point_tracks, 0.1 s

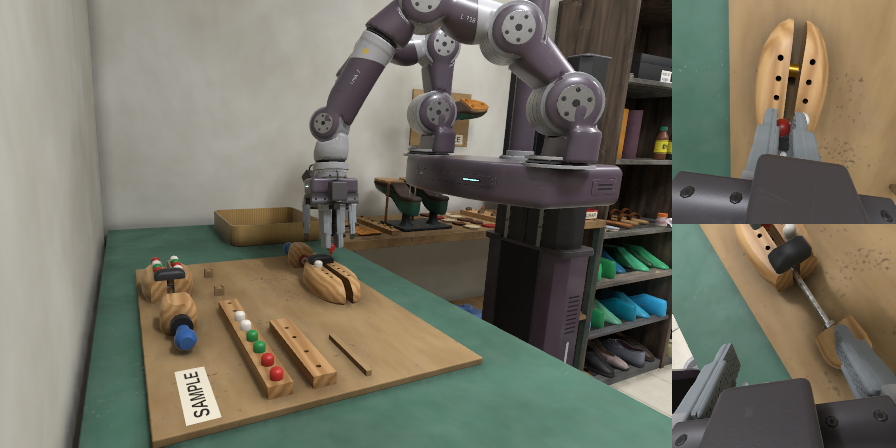R -15 18 990, 1 88 -48, -100 -1 -5, 94. L -7 34 841, 2 100 3, -93 3 -36, 15. Base. Camera 298, 3 -98 -19
0: (328.2, 187.0, 1.048)
1: (353.2, 231.2, 0.993)
2: (303.5, 230.6, 0.987)
10: (329.9, 178.8, 0.837)
11: (322.8, 241.0, 0.835)
12: (339.4, 240.2, 0.848)
base: (0.000, 0.000, 0.000)

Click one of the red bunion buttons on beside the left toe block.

0: (328.1, 187.0, 1.047)
1: (353.1, 231.3, 0.993)
2: (303.3, 230.6, 0.987)
10: (332.7, 181.2, 0.845)
11: (330.3, 242.7, 0.845)
12: (339.7, 242.0, 0.853)
